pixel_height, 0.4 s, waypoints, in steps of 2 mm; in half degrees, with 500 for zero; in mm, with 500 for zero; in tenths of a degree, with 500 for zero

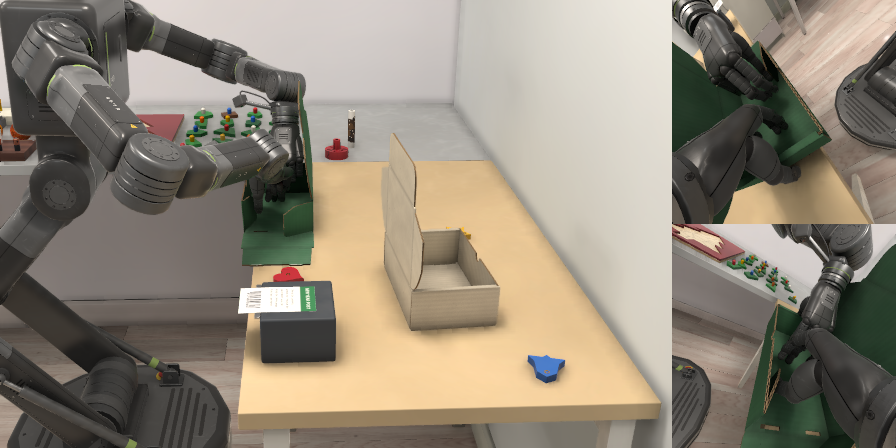R -153 618 1516, -13 96 26, 16 -24 96, 29, tips 15 29 123, 23 72 125, 6 73 124, -10 40 64, -21 40 58. L -124 630 1643, 0 98 18, 0 -18 98, 63, tips 15 -8 124, 24 -86 126, 6 -86 126, -10 -40 66, -21 -39 60. Base. Camera 1455, 0 40 92, 100 -1 0

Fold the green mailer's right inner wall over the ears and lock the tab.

R272207419499521493492t500493502i500497501m500497501r499501501l501500501 L278189408503500500504t500500500i500496500m500497501r500500500l500500500 B500500500
